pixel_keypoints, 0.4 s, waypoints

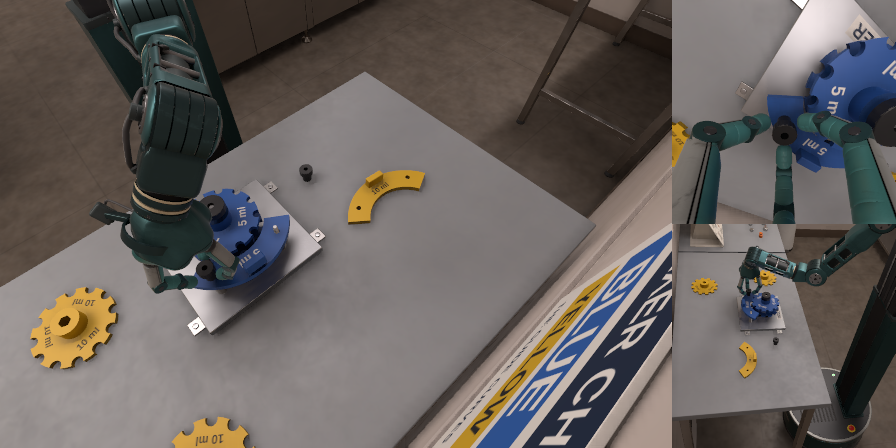R -193 65 528, 4 52 86, 69 -63 35, 34, tips 0 -25 152, 22 13 152, -22 13 152. Base. Camera 575, -3 -53 -85

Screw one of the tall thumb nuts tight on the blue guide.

R333502501367583498370547502t500508500i494496500m506497500 B500500500
